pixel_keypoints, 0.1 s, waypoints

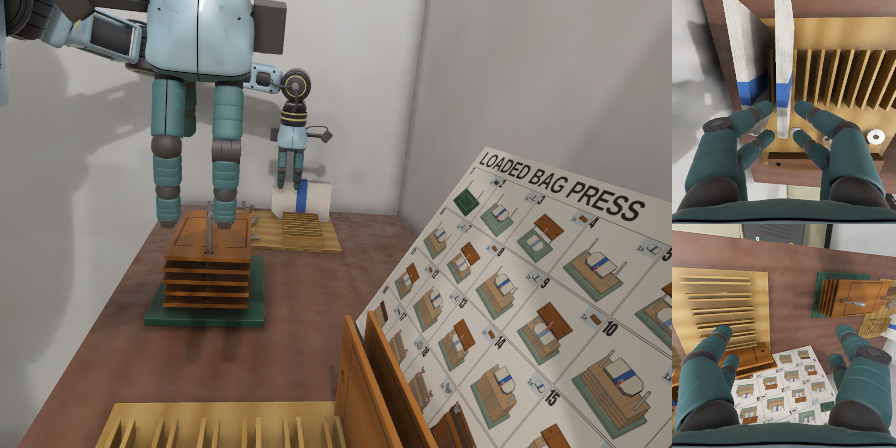R -103 -49 387, -16 78 61, -13 -62 77, 107, tips 19 -62 131, 19 62 131, -19 61 131, -19 -62 131. L -111 -102 1167, -11 92 37, 10 38 -92, 21, tips 19 18 131, 19 -19 131, -19 -18 131, -19 18 131. Base. Camera 333, 10 -96 -27

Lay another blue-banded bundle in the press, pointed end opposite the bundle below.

R367163497361482493373346502t500501500i500500500m500500500r500500500 L455364502452442505452435499t500500500i500500500m500500500r500500500 B500500500
